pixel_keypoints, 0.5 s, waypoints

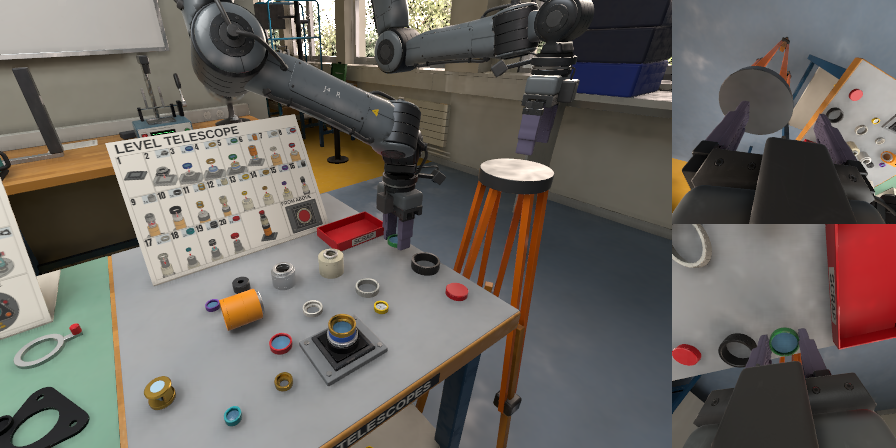R 135 32 749, 4 88 48, -46 -41 79, 41. L 391 -163 667, 4 88 48, -68 38 -63, 94. Base. Camera 1272, -4 -88 -48

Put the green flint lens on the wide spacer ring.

R531469223539575241522551251 L711278500
